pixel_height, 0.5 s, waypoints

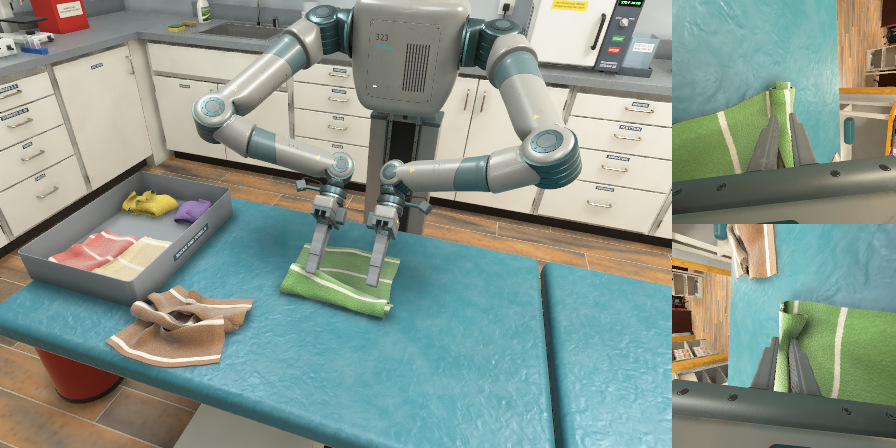R -39 673 803, -23 68 -70, 21 73 65, 17. L 101 672 763, -23 68 -69, -22 -73 -65, 17. Base. Camera 724, 1 56 83, 100 -3 0

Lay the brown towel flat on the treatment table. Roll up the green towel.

R312265060510500497500 L372277061509500497500 B500500500
